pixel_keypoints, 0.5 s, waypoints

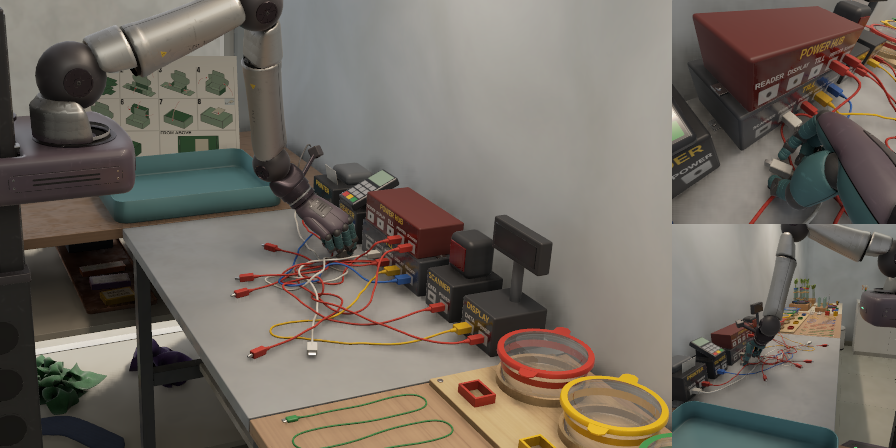R 14 50 2039, 22 74 64, 79 25 -56, 11, tips 15 28 124, 15 65 125, 6 44 74, -10 40 66, -21 39 60. Base. Camera 799, 4 -93 -36

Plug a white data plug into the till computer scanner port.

R493474500501535499510540501t500505500i500496500m500499500r500500500l501500500
